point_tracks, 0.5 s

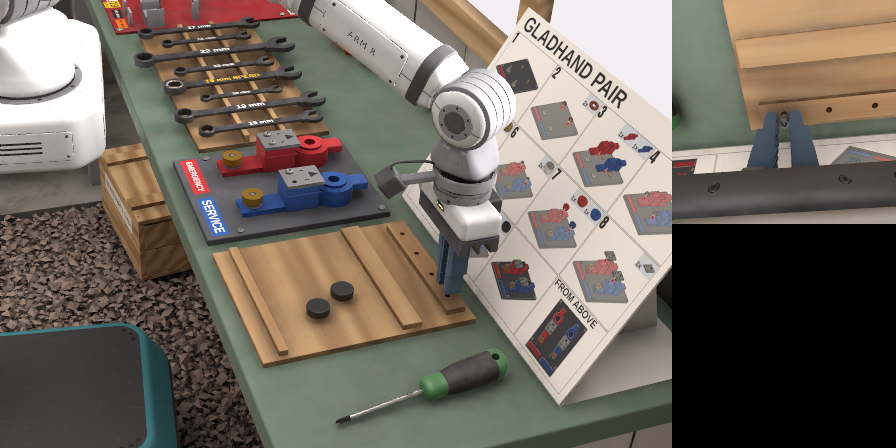R 133 63 1207, -5 82 57, -34 -55 76, 10. Base. Camera 775, 5 -82 -57
0: (460.8, 191.1, 1.139)
1: (454.0, 284.9, 1.196)
2: (443.3, 269.9, 1.219)
base: (0.000, 0.000, 0.000)

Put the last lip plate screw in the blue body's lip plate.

0: (413.0, 122.3, 1.149)
1: (407.0, 216.4, 1.209)
2: (400.2, 207.0, 1.225)
